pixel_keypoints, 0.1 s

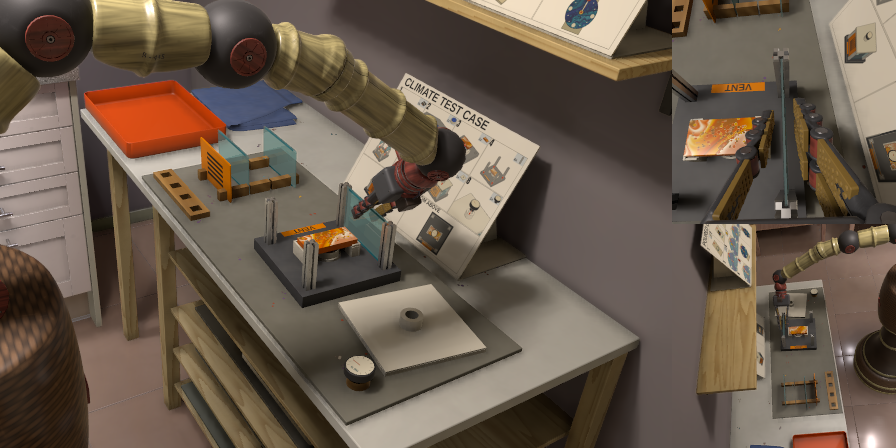R 59 -28 1450, -39 30 87, 87 -19 45, 23. Camera 836, 7 -85 -52

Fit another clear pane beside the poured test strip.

R558436497
